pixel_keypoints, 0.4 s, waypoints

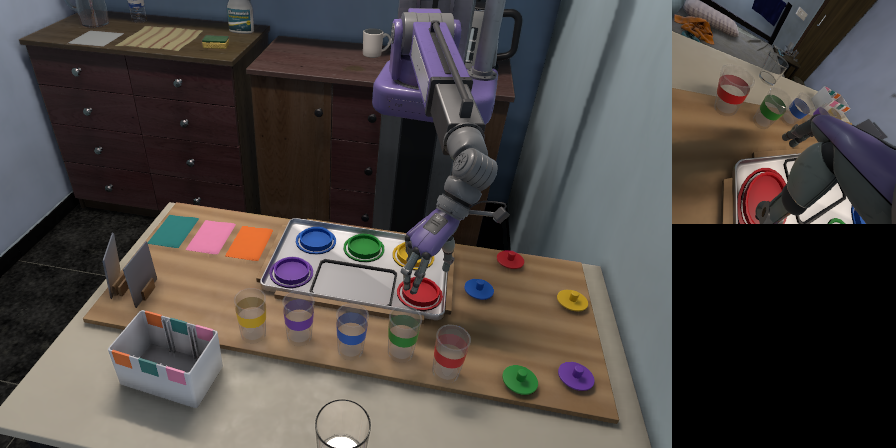R 187 105 1069, 0 81 58, -79 36 -50, 88, tips 15 -4 122, 24 98 121, 6 99 123, -8 30 75, -18 31 68. Base. Camera 1662, 2 -80 -60

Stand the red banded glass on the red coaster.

R624546359633602377591645364t500500500i500501500m500500500r500501502l500501503 B500500500
